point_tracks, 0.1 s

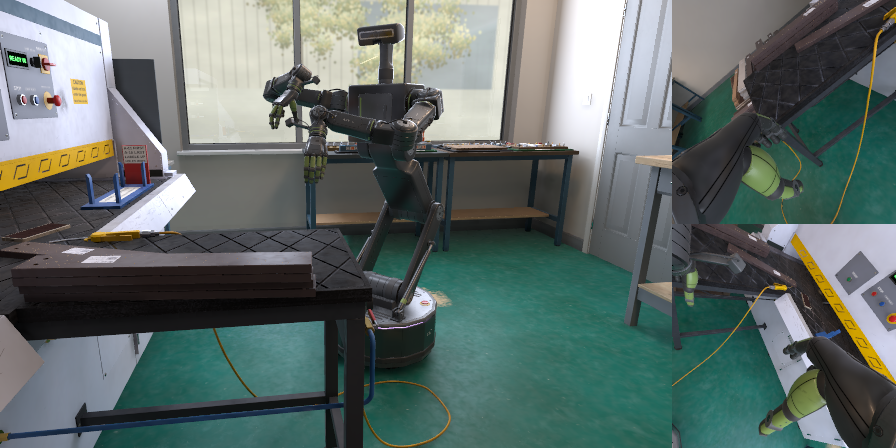R -197 -391 1748, 0 96 27, -68 20 -70, 96, tips 15 -12 123, 24 105 124, 6 106 125, -10 40 66, -22 39 60. L -91 -157 1488, -10 96 26, -1 -26 96, 66, tips 15 -6 125, 21 -88 126, 4 -88 125, -12 -88 122, -28 -90 109. Base. Camera 359, 0 -97 -26
0: (284.2, 92.5, 1.716)
1: (296.2, 123.6, 1.789)
2: (273.9, 124.8, 1.707)
3: (0.015, -0.012, 0.123)
4: (0.024, 0.105, 0.124)
5: (0.006, 0.106, 0.125)
6: (-0.010, 0.040, 0.066)
7: (-0.022, 0.039, 0.060)
10: (311.0, 140.3, 1.457)
11: (308.6, 174.3, 1.530)
12: (307.2, 178.4, 1.447)
13: (0.015, -0.006, 0.125)
14: (0.021, -0.088, 0.126)
15: (0.004, -0.088, 0.125)
16: (-0.012, -0.088, 0.122)
17: (-0.028, -0.090, 0.109)
base: (0.000, 0.000, 0.000)

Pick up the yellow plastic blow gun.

0: (284.3, 92.5, 1.716)
1: (296.3, 123.6, 1.789)
2: (274.0, 124.7, 1.707)
4: (0.024, 0.106, 0.124)
5: (0.005, 0.106, 0.125)
7: (-0.021, 0.039, 0.060)
10: (311.1, 140.3, 1.457)
11: (308.7, 174.3, 1.530)
12: (307.3, 178.4, 1.447)
base: (0.036, -0.025, 0.010)
